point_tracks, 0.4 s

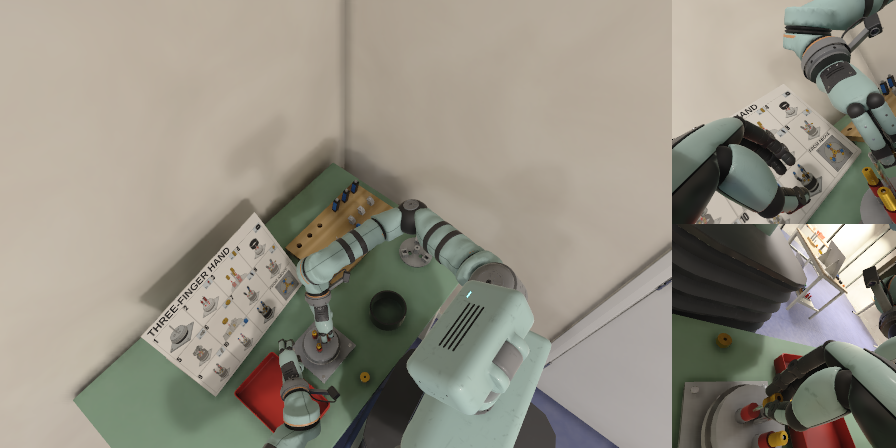R -23 286 1189, 4 54 84, 8 84 -54, 3, tips 12 31 105, 20 46 106, 5 47 105. L -105 319 1117, 1 -2 100, 48 88 1, 24, tips 13 -21 104, 18 -58 105, 4 -58 105. Base. Camera 2086, -1 -53 -85
0: (323.5, 314.2, 1.088)
1: (325.9, 326.3, 1.196)
2: (326.6, 334.8, 1.183)
3: (0.012, 0.031, 0.105)
4: (0.020, 0.046, 0.106)
5: (0.005, 0.047, 0.105)
10: (287.4, 367.1, 0.998)
11: (297.4, 358.2, 1.118)
12: (288.9, 342.7, 1.117)
13: (0.013, -0.021, 0.104)
14: (0.018, -0.058, 0.105)
15: (0.004, -0.058, 0.105)
base: (0.000, 0.000, 0.000)

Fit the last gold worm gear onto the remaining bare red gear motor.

0: (320.6, 314.5, 1.096)
1: (325.7, 328.0, 1.201)
2: (326.2, 335.2, 1.190)
3: (0.015, 0.038, 0.102)
4: (0.019, 0.040, 0.104)
5: (0.005, 0.044, 0.104)
10: (287.3, 367.1, 0.998)
11: (297.3, 358.2, 1.118)
12: (288.8, 342.8, 1.117)
14: (0.018, -0.058, 0.106)
